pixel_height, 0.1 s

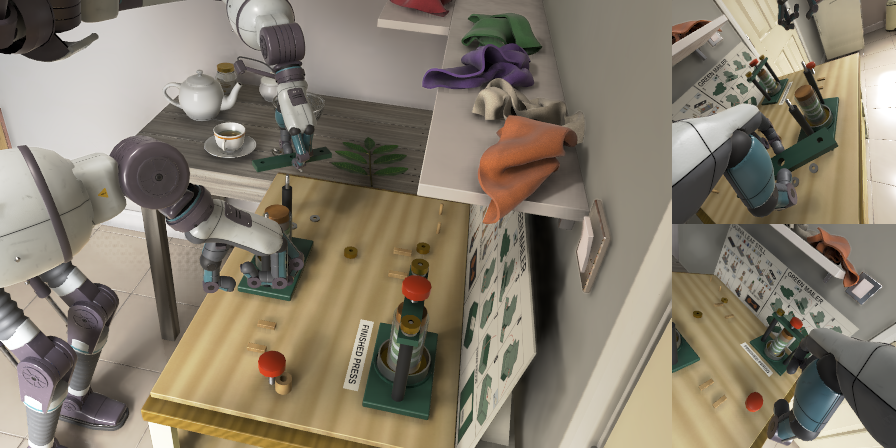R -89 610 673, 2 100 1, 99 -2 13, 29, tips 24 24 134, 25 92 135, 8 54 93. L -54 678 1174, 1 100 0, -46 0 89, 14, tips 24 -34 133, 27 -80 136, 9 -56 79. Base. Camera 841, 3 58 81, 100 -6 0

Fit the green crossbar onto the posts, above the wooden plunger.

R252289231t500500500i500500500m500500500 L289158184500481500486t502484493i503518491m500500500 B500500500
